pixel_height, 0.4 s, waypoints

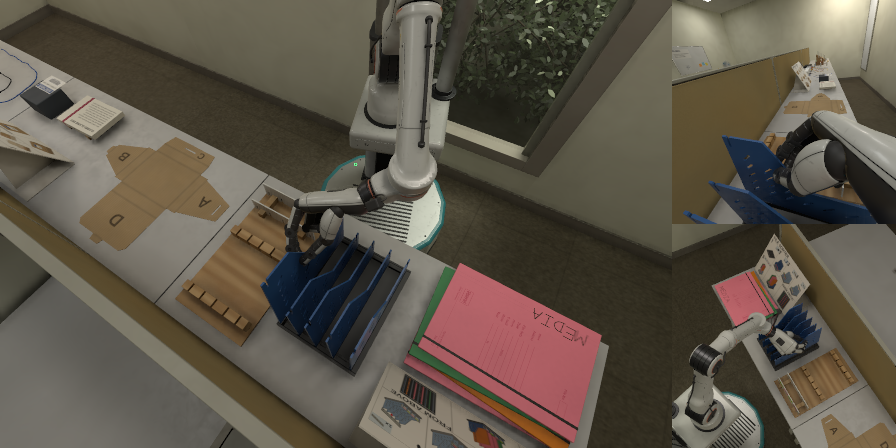R -110 656 304, -41 71 -57, -84 -5 54, 0, tips 21 57 177, 34 78 178, 9 76 178, -15 60 80, -31 59 72. Base. Camera 874, -4 86 50, 100 5 0

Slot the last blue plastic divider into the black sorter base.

R302259190502499501500t502515495i499494498m499492496r500500500l501500500 B500500500
